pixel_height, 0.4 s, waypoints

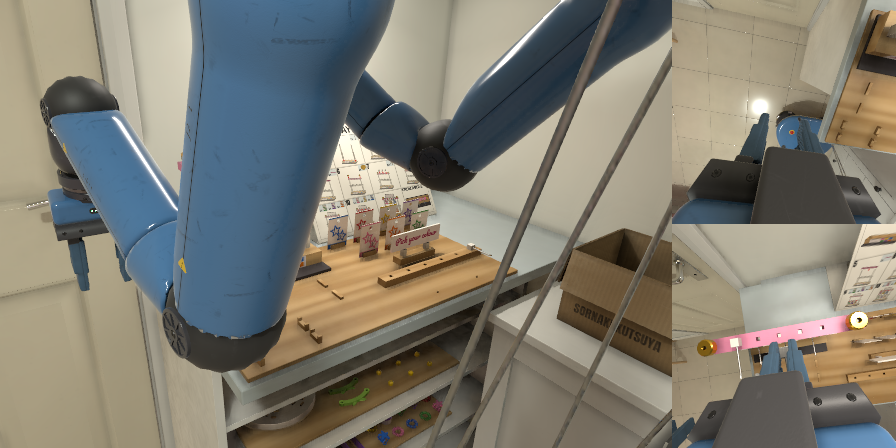R -138 173 862, -28 87 41, 83 0 56, 13. L -309 304 558, -8 99 8, 82 2 57, 42. Base. Camera 483, 1 37 93, 100 -2 0

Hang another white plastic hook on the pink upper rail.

R250135306501499500487 L104273178 B500500500
